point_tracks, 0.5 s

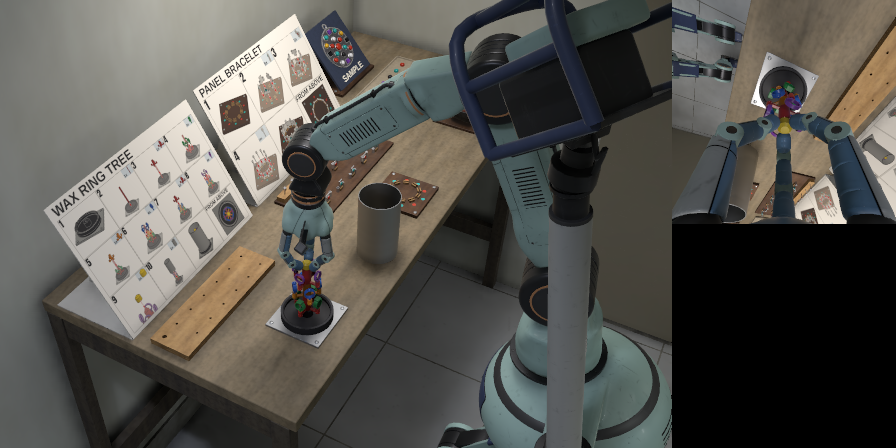R -53 69 1504, -3 75 66, -81 -41 42, 14, tips 0 -14 147, 14 8 146, -13 7 147. Base. Camera 1186, 1 -76 -65
0: (307.0, 211.1, 1.424)
1: (313.5, 264.0, 1.497)
2: (299.0, 256.1, 1.511)
3: (0.000, -0.014, 0.147)
4: (0.014, 0.008, 0.146)
5: (-0.013, 0.007, 0.147)
base: (0.000, 0.000, 0.000)

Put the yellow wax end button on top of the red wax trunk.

0: (307.2, 211.5, 1.427)
1: (311.0, 262.4, 1.503)
2: (301.5, 258.7, 1.509)
3: (0.000, -0.013, 0.146)
4: (0.010, 0.008, 0.145)
5: (-0.011, 0.006, 0.146)
